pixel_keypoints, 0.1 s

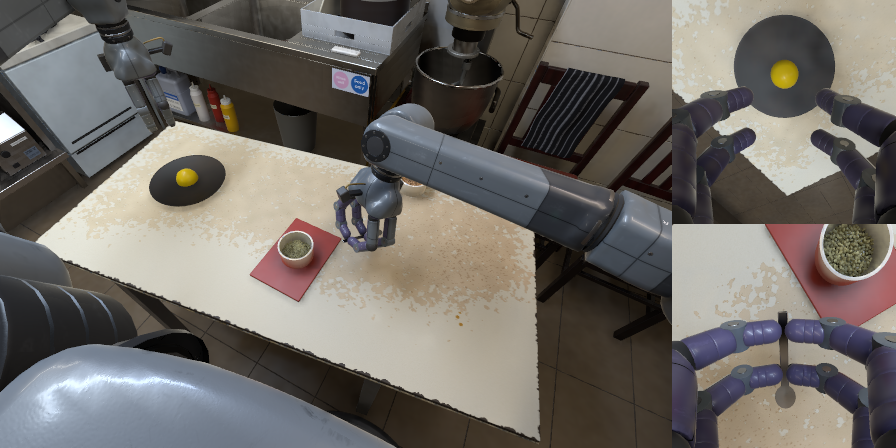R 43 35 706, -27 72 64, -50 -68 54, 2, tips 22 -11 156, 22 11 156, -22 11 156, -22 -11 156. L -443 -269 793, 0 62 78, 54 66 -52, 56, tips 22 38 176, 22 -38 176, -22 -38 176, -22 38 176. Camera 675, 0 -62 -78

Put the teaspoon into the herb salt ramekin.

R514455500495522494492515490t500502499i500496498m500496498r500505497 L297264500325347502317327498t500501500i500500500m500500500r500500500
